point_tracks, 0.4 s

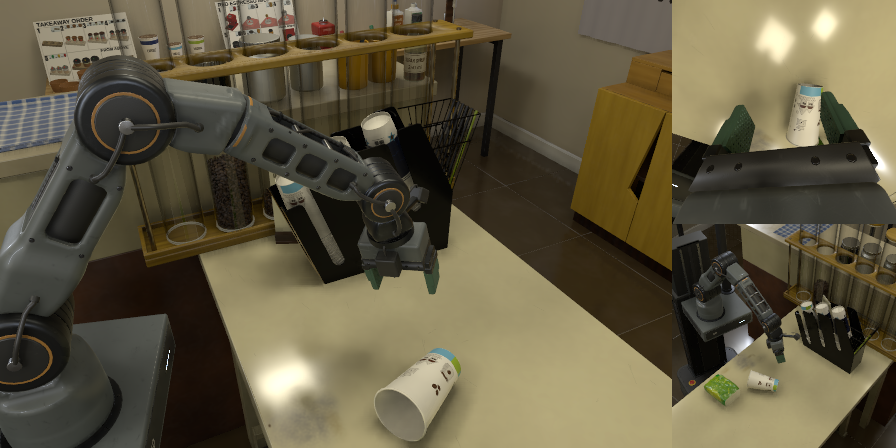R 111 88 859, 28 72 63, 91 3 -42, 82. Base. Camera 1567, -3 -84 -54
0: (387.8, 223.8, 0.783)
1: (374.0, 275.3, 0.881)
2: (435.0, 279.7, 0.837)
base: (0.000, 0.000, 0.000)

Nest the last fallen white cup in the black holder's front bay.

0: (413.0, 254.8, 0.785)
1: (399.6, 313.4, 0.868)
2: (458.6, 324.3, 0.807)
